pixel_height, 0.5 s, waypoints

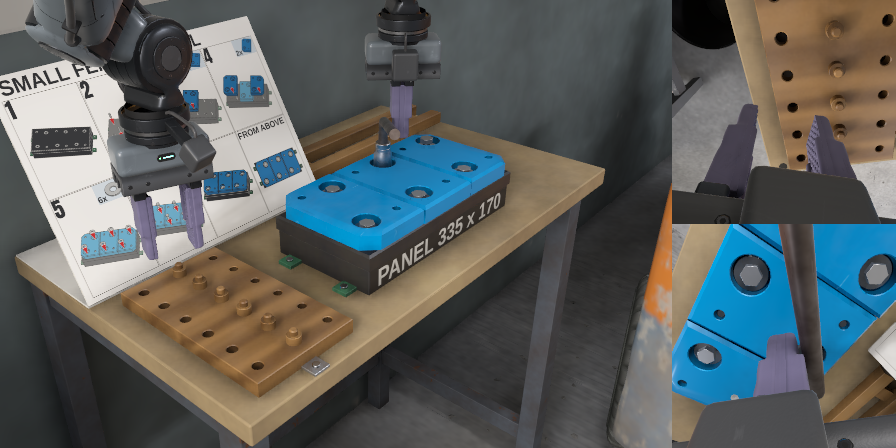R 83 367 938, 0 100 0, -100 0 -2, 0. L -186 399 693, 0 100 0, 89 0 46, 40. Base. Camera 511, -1 48 88, 100 1 0

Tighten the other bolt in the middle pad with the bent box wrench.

R357120144500498500501 L171238112 B500500500
